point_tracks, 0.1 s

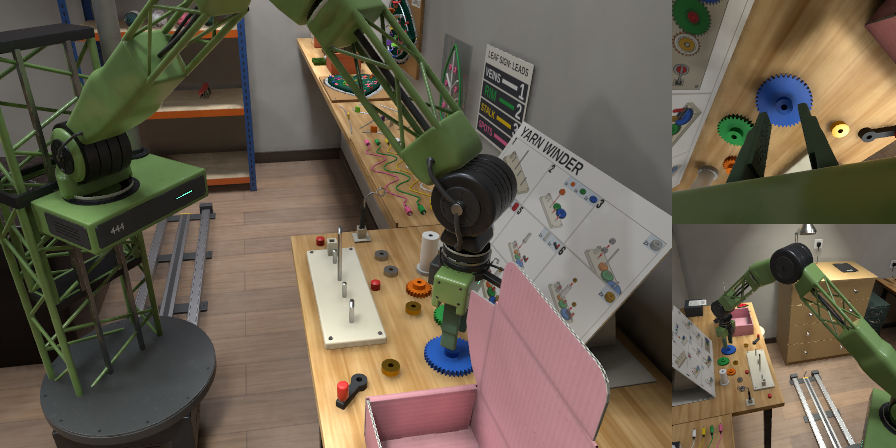R 178 173 805, -1 87 49, -51 41 -75, 36. Base. Camera 580, 0 -88 -48
0: (462.0, 271.1, 0.747)
1: (458.6, 326.3, 0.826)
2: (445.9, 347.4, 0.784)
base: (0.000, 0.000, 0.000)

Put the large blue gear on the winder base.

0: (461.4, 276.2, 0.750)
1: (458.1, 330.7, 0.829)
2: (445.4, 352.0, 0.787)
